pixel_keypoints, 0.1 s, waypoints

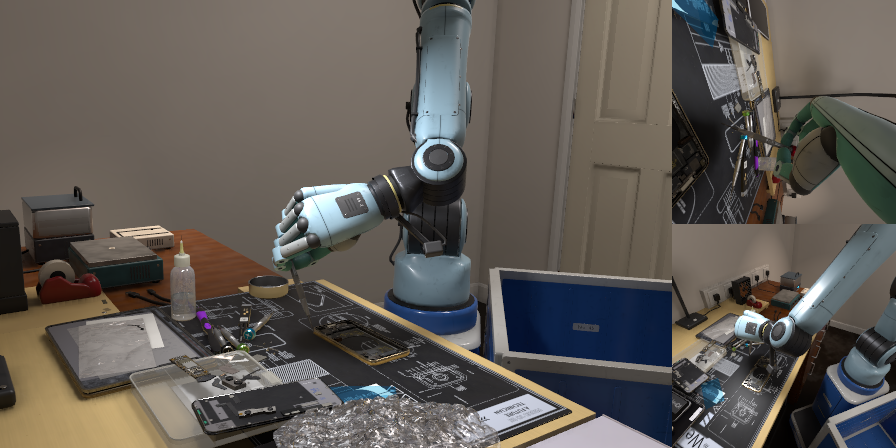R -75 61 921, -67 53 51, -62 -2 -79, 0, tips 21 45 127, 22 66 130, 8 53 75, -12 51 67, -26 49 61. Camera 361, 2 -98 -21

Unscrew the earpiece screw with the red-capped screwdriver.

R517510486458556490447557484t501505498i500496498m500499501r500500500l501499500
